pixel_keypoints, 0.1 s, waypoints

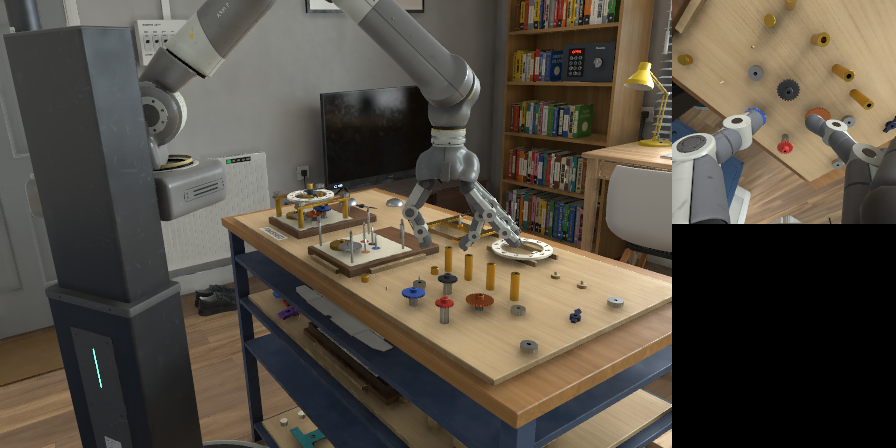R 206 26 992, 3 96 27, 97 4 -25, 49, tips 0 -37 176, 30 125 157, 0 35 178, -30 122 159. Base. Camera 461, -5 -95 -30

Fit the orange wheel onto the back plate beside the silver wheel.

R632447461610540470651546459t500499500i500500500m500500500r500504496 B500500500
